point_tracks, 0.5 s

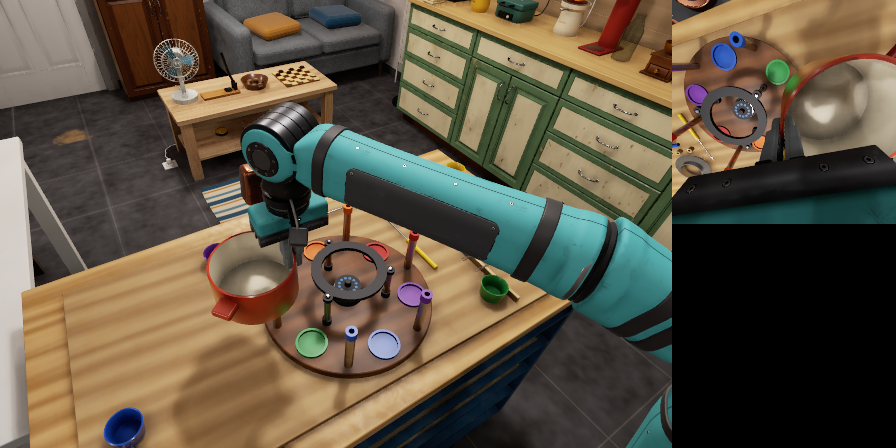R -72 58 678, -2 73 69, -88 31 -35, 5. Camera 726, 3 -73 -68
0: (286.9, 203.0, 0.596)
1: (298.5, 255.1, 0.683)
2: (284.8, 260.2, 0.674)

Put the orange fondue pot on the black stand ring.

0: (348.3, 193.1, 0.622)
1: (350.6, 247.2, 0.705)
2: (339.1, 247.7, 0.703)
